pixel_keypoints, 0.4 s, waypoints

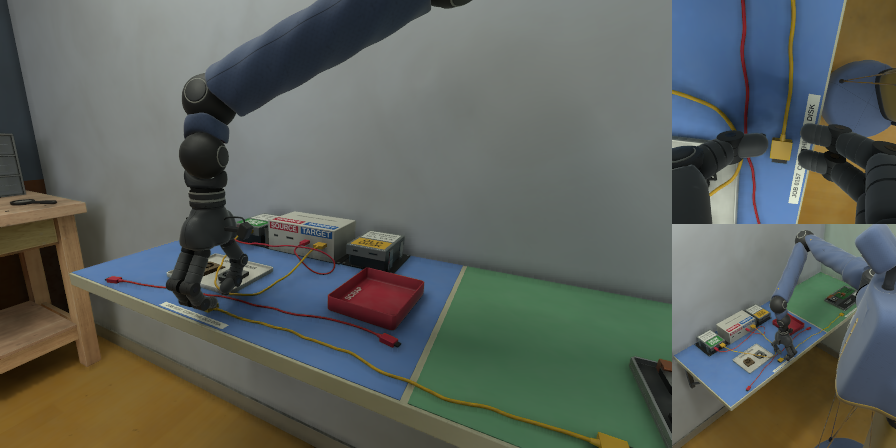R -226 140 636, -1 97 26, -40 23 -89, 32, tips 0 -28 159, 15 26 160, -15 26 160. Base. Camera 332, 2 -97 -26

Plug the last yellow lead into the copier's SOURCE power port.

R377539510389621506373637514t500500500i500500500m500500500 B500500500
